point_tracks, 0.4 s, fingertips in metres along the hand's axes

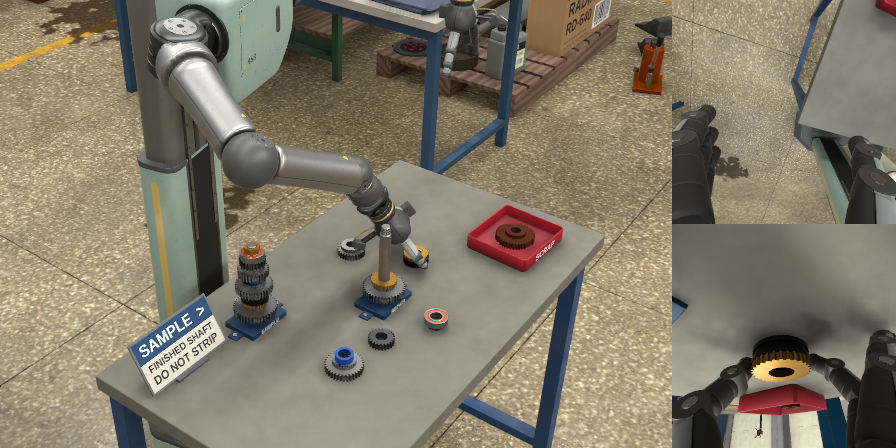R 176 65 2062, 51 59 63, -33 -54 77, 49, tips 0 -37 145, 23 89 140, 0 30 146, -23 94 136. L 299 -407 2295, -1 83 56, -43 51 -75, 126, tips 0 76 145, 23 -74 147, 0 -74 147, -23 -74 147. Base. Camera 2048, 0 -83 -56
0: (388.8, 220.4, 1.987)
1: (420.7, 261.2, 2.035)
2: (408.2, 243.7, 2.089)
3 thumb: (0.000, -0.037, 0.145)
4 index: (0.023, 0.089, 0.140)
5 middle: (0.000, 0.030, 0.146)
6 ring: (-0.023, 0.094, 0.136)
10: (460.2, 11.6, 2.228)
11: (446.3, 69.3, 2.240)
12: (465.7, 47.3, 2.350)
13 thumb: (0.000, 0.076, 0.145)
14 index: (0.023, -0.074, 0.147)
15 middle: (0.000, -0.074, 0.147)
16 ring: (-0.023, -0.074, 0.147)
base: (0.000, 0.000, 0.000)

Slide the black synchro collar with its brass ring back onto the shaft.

0: (386.2, 194.3, 1.932)
1: (417.7, 234.9, 1.986)
2: (407.7, 221.3, 2.028)
3 thumb: (0.000, -0.010, 0.137)
5 middle: (0.000, -0.008, 0.130)
6 ring: (-0.023, 0.087, 0.141)
10: (460.1, 11.5, 2.228)
11: (446.2, 69.2, 2.241)
12: (465.6, 47.2, 2.350)
base: (0.000, 0.000, -0.001)
